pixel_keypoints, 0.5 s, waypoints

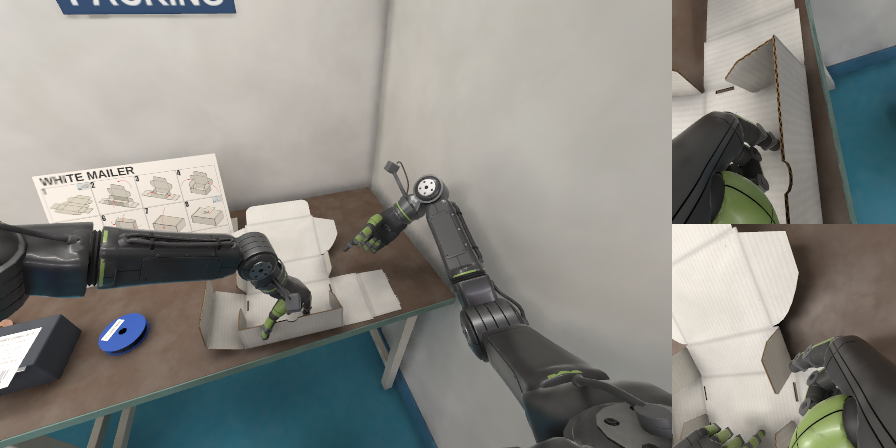R 37 51 635, -78 57 -26, -15 23 96, 72, tips 15 -13 123, 15 105 123, 6 43 74, -10 40 66, -21 39 60. L -110 222 581, -28 87 39, -70 9 -71, 66, tips 20 8 123, 15 -102 125, 6 -43 74, -10 -40 66, -21 -39 59. Base. Head -18 40. Camera 1428, 0 -77 -64

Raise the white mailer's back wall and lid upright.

R549489504518524495509534513t500491496i502511495m499508519r500500508l501499503 L461592524432663518458648503t491499500i501511503m500500500r500500500l500499499
